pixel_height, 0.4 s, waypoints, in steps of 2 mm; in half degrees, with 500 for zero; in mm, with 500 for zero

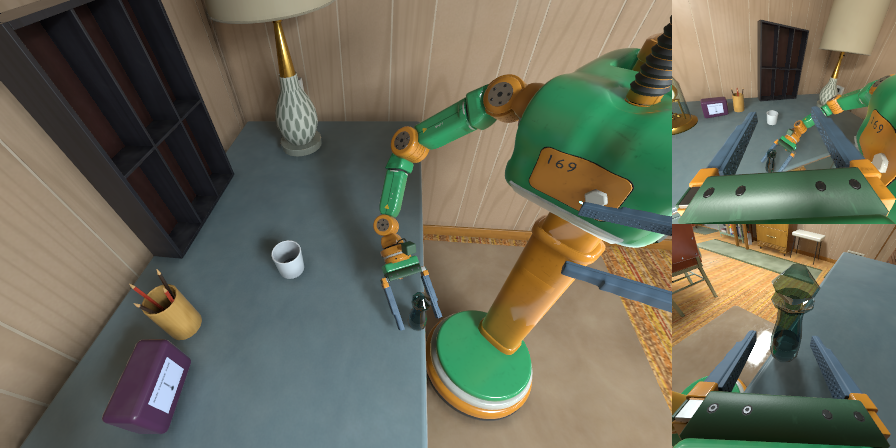R 125 677 320, 24 48 -84, -96 -1 -28, 80. L 271 313 239, -82 11 57, 54 -21 82, 80. Camera 1490, -7 73 68, 100 10 0

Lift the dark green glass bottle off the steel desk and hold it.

R421325402500500501500 L583238589500500500500
